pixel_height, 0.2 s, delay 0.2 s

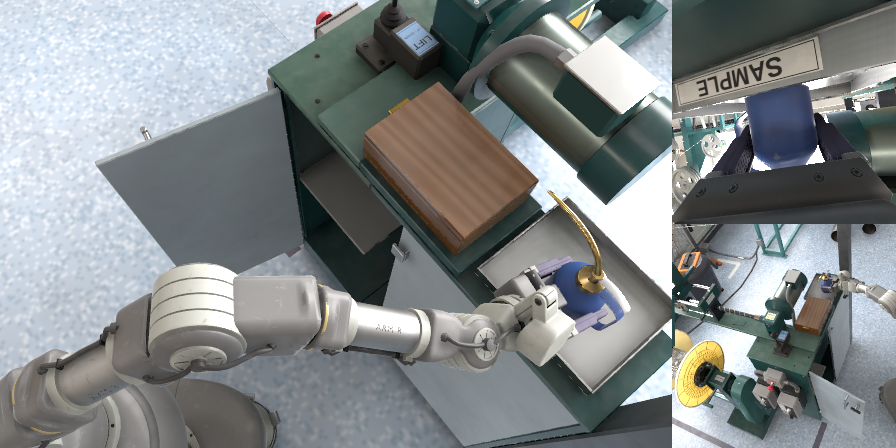R 348 833 243, 84 36 41, -44 0 90, 77. Camera 1316, 0 92 39, 100 0 0

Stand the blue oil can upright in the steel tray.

R573291470500500500511
